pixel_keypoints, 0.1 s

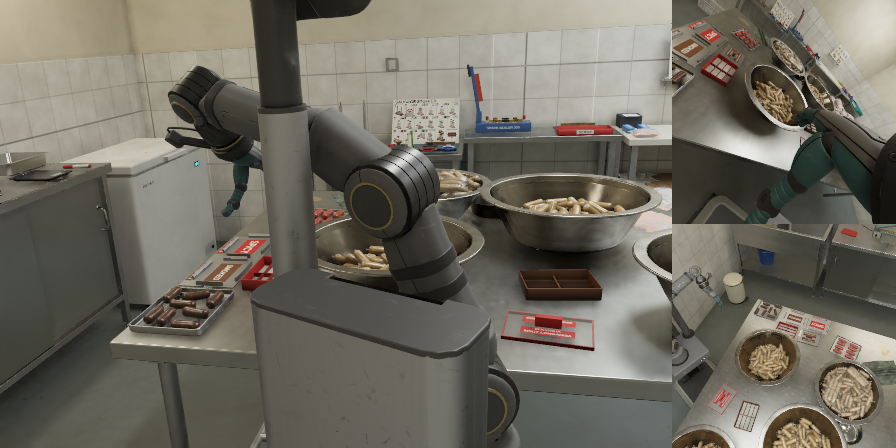R -123 -26 936, 6 95 30, 59 -28 76, 81, tips 13 -31 89, 18 110 90, 3 110 91. Base. Camera 1433, -6 -95 -30

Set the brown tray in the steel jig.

R415363500401487500444463500t499500500i500500500m500500500 B530458447
